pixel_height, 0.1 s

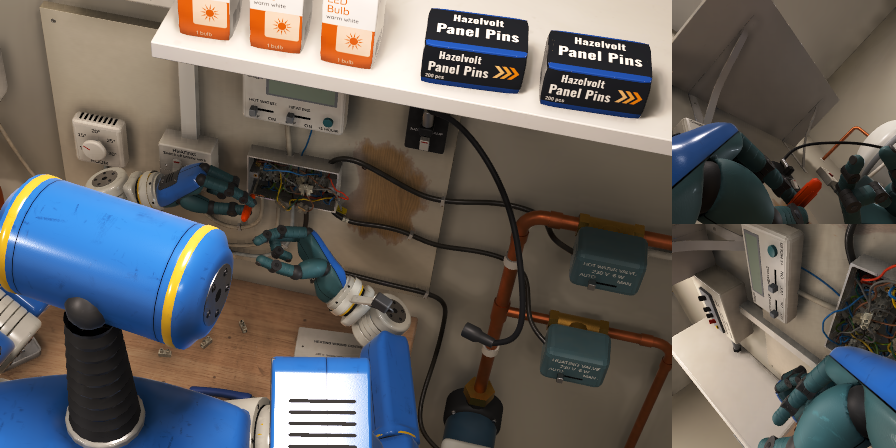R -33 1214 1127, -88 -36 -32, -19 -35 92, 6, tips 15 32 125, 15 62 126, 7 44 74. L -64 1204 1212, 95 28 -15, -27 96 7, 0, tips 16 -37 124, 17 -56 126, 7 -45 62. Camera 1515, 4 71 70, 100 -6 0

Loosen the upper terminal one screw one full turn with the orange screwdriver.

R264249302484490508499t500500500i501500500m500500500 L245202310500500500500t503468483i506535480m500500500
